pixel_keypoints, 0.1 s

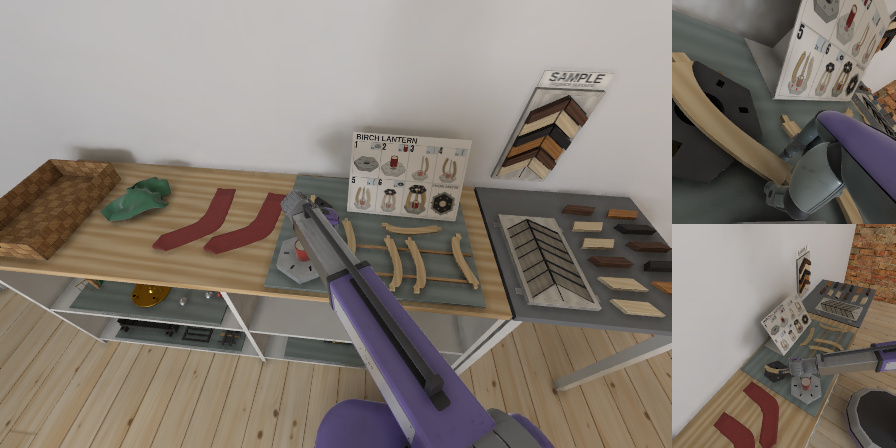R -35 20 1066, 0 66 75, 86 -38 34, 10, tips 15 24 122, 16 65 123, 6 33 80, -8 29 72, -17 31 64. Base. Head 7 49. Camera 852, 0 -66 -75

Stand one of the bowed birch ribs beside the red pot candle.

R489469495487506497491503493t501506499i501495499m500500498r500500498l500499501
